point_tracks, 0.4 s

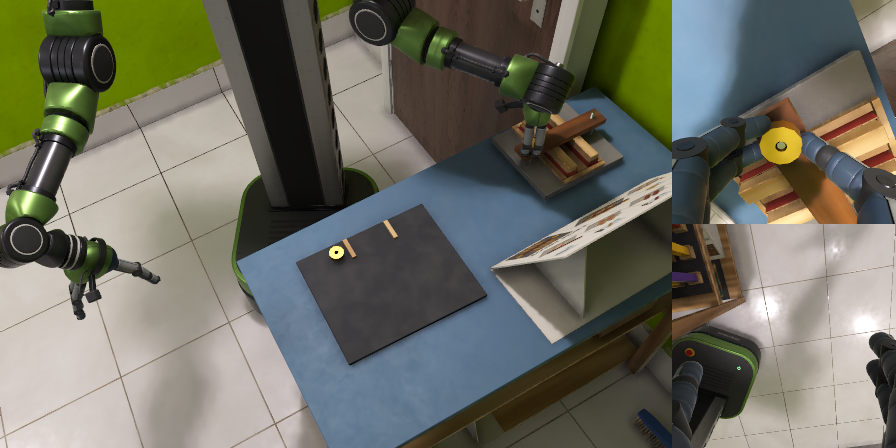R -421 133 1165, 11 58 81, -91 38 -15, 126, tips 0 -75 146, 12 74 147, -12 74 147. L 422 -178 1325, 11 56 82, 16 -83 54, 21, tips 0 19 145, 12 -18 146, -12 -20 146. Base. Camera 1122, -11 -56 -82
0: (87.6, 259.4, 1.068)
1: (151.6, 277.5, 1.176)
2: (77.8, 307.9, 1.154)
3: (0.000, -0.075, 0.146)
4: (0.012, 0.074, 0.147)
5: (-0.012, 0.074, 0.147)
10: (537.4, 101.3, 1.226)
11: (528.6, 134.0, 1.336)
12: (528.8, 148.3, 1.314)
13: (0.000, 0.019, 0.145)
14: (0.012, -0.018, 0.146)
15: (-0.012, -0.020, 0.146)
base: (0.000, 0.000, 0.000)

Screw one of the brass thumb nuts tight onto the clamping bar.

0: (87.6, 259.4, 1.068)
1: (151.6, 277.5, 1.176)
2: (77.9, 307.9, 1.154)
10: (538.4, 101.5, 1.225)
11: (530.7, 137.0, 1.330)
12: (528.2, 145.7, 1.318)
13: (0.000, -0.001, 0.136)
14: (0.012, -0.002, 0.140)
15: (-0.012, -0.003, 0.140)
